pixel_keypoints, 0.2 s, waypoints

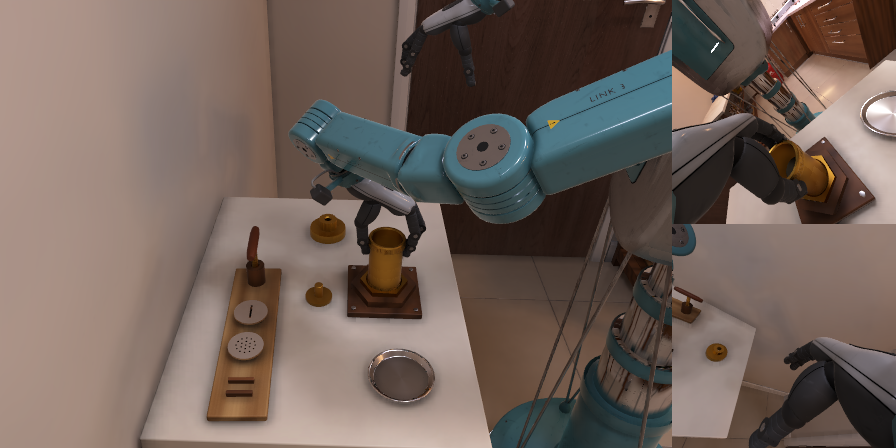R 179 -264 1007, -1 81 58, -90 -26 35, 96, tips 15 -13 123, 21 106 124, 4 106 125. L 81 35 910, -1 81 59, -100 2 -4, 46, tips 16 -15 124, 24 -77 126, 7 -76 125. Base. Camera 657, 1 -81 -58

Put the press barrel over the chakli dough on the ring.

R608170500632284500569267500t500501500 L554436503535525513564539489t500478496i498511498m500511497 B500500500
